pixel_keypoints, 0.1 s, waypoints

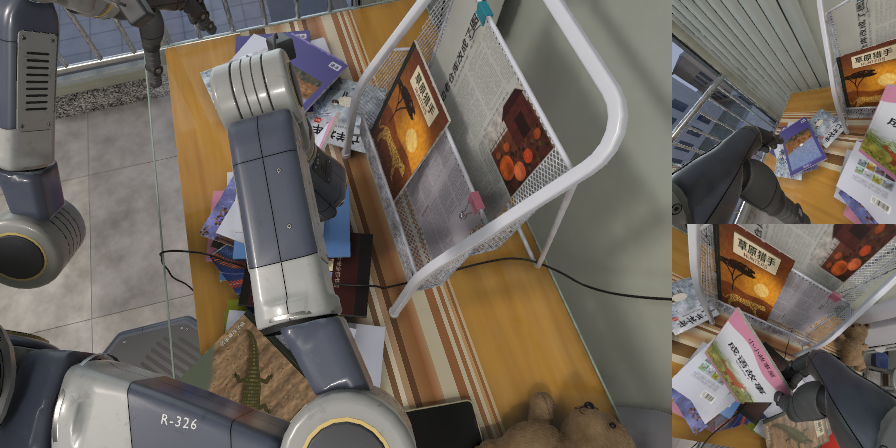R -57 -35 632, -44 35 83, 90 19 40, 0, tips 18 45 123, 24 61 125, 6 56 123, -10 43 56, -22 41 51. L -218 -245 655, 3 42 91, -52 78 -34, 96, tips 15 12 123, 21 -106 124, 4 -106 125, -13 -107 122, -28 -104 102. Camera 851, -4 -42 -91

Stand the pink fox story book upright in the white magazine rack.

R513340383479429412494431408t499527485i498485494m500492496r500500500l500500501 L313135499320283499371202499
